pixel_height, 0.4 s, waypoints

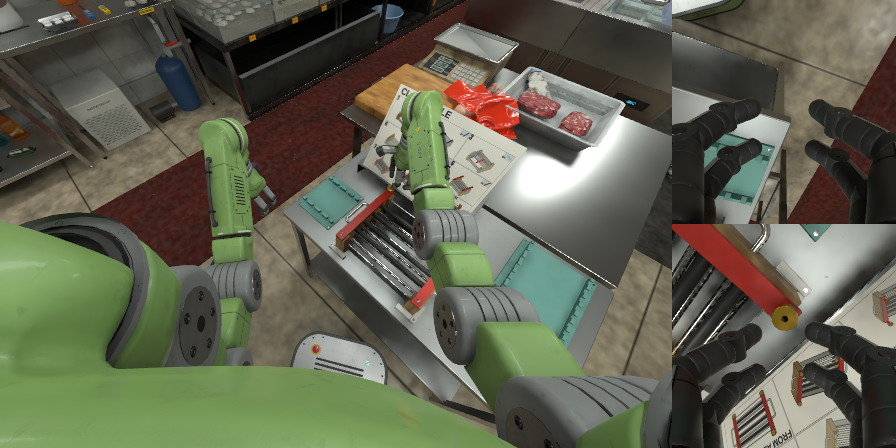R 203 618 520, 0 100 0, 0 0 100, 32, tips 18 -24 147, 18 24 147, -18 23 147, -18 -23 147. L -233 611 420, 1 100 2, -89 0 45, 35, tips 18 26 147, 18 -25 146, -18 -26 147, -18 26 147. Base. Head 13 60. Camera 784, 0 87 50, 100 0 0

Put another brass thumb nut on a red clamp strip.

R398179168500500500501t500499500i500501500m500500500r500500500 L258204172500500500499t500499500i500500500m500500500r500500500 B500500500 E499499
